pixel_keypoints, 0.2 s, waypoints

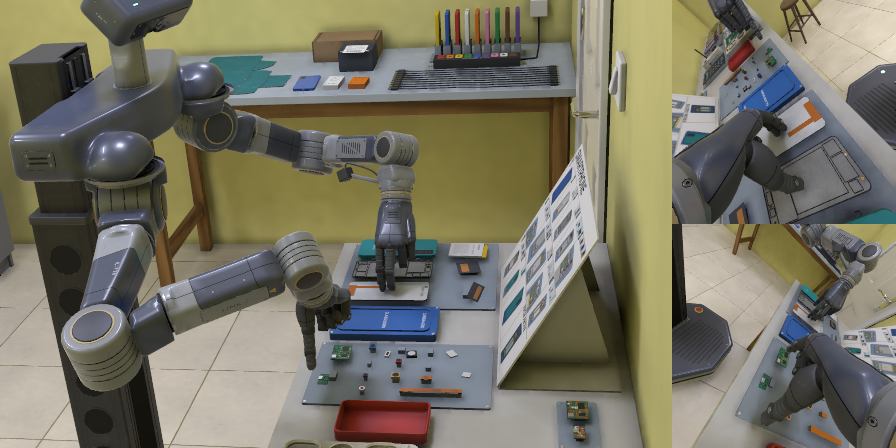R -28 193 1626, 8 91 42, 18 -42 89, 72, tips 15 -12 123, 15 105 124, 6 43 75, -10 40 66, -21 39 60. L 105 92 1941, 10 86 50, 16 -51 85, 77, tips 15 0 125, 24 -93 126, 6 -92 125, -10 -40 66, -21 -39 60. Base. Camera 895, -8 -91 -40

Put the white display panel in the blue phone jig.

R475578500477697501487654499t500500500i501500500m500500500r500500500l500500500 L547494499554551500549596498t500500500i500499500m500497500r500500500l501500500 B500500500
